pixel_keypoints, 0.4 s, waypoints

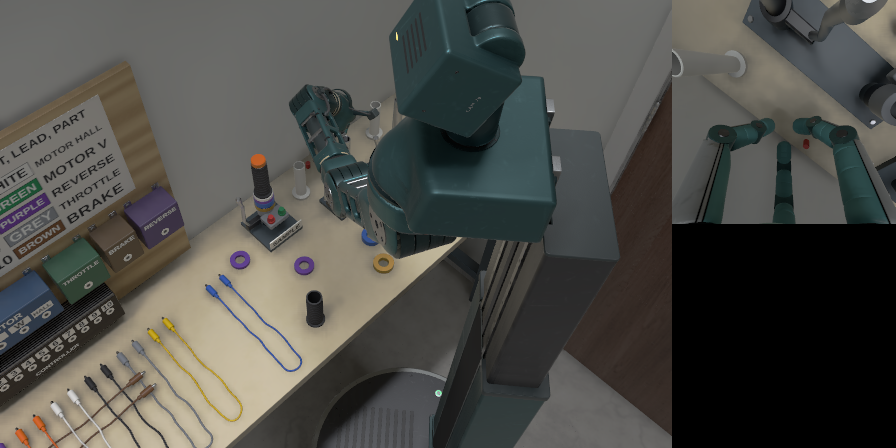R 3 -211 1665, 7 40 92, -63 73 -27, 26, tips 0 -21 153, 18 11 152, -18 10 152. Base. Camera 1338, -1 -57 -82

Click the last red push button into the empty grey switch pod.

R478358519474384520467409513t500500500i500500500m500500500 B500500500
